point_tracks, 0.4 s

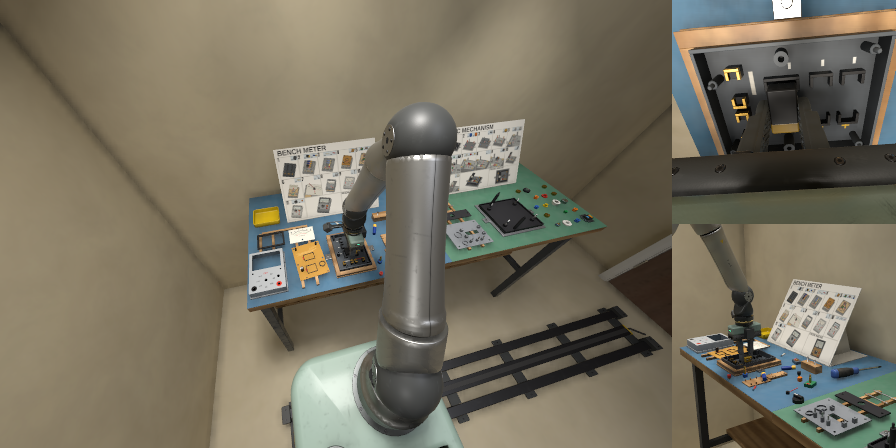R 57 97 840, 0 66 75, -24 -73 64, 25. Base. Head -14 48. Camera 727, 0 -66 -75
0: (352.1, 228.2, 0.750)
1: (351.9, 253.8, 0.825)
2: (348.4, 244.1, 0.854)
base: (0.000, 0.000, 0.000)
head: (-0.245, 0.845)

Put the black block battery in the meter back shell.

0: (352.0, 229.7, 0.755)
1: (350.8, 252.3, 0.838)
2: (349.3, 248.0, 0.851)
